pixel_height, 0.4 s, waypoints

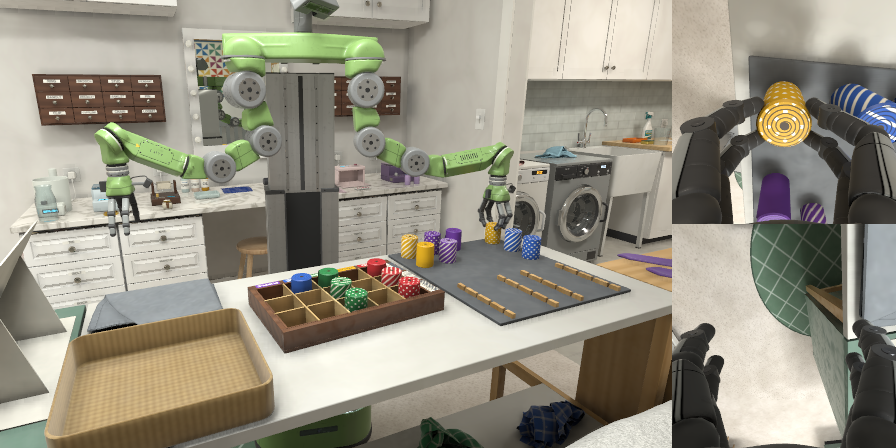R -634 359 1290, 0 100 0, 22 0 -98, 126, tips 18 -74 147, 18 74 147, -18 74 147, -18 -74 147. L 574 455 1583, 0 100 0, 45 0 -89, 38, tips 19 27 146, 18 -27 146, -18 -26 146, -18 28 146. Base. Camera 535, 0 27 96, 100 1 0

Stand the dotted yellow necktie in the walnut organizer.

R125224176500500500500t500500500i500500500m500500500r500500500 L493216108500500500482t500492497i500513496m500514496r500487496 B500500500
